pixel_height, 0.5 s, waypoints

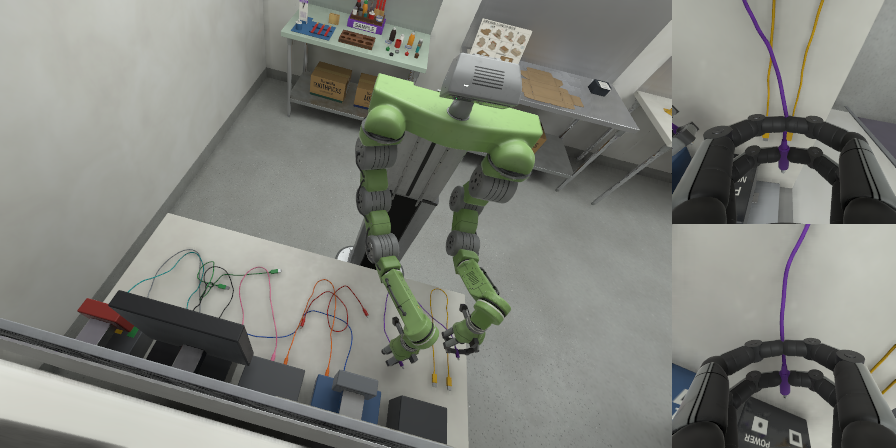R 357 1079 238, 1 100 -4, 93 1 36, 0, tips 19 -6 130, 18 5 130, -18 11 129, -18 -10 129. L 545 1025 257, -4 98 -20, 100 3 -6, 0, tips 19 5 129, 18 -4 129, -18 -10 129, -18 11 129. Base. Camera 1124, 11 81 58, 99 -14 0

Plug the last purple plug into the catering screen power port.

R385320141466568497500t500522480i500468468m500468473r500531473 L459335194467513501501t499480482i500531470m500531473r500468472 B500500500
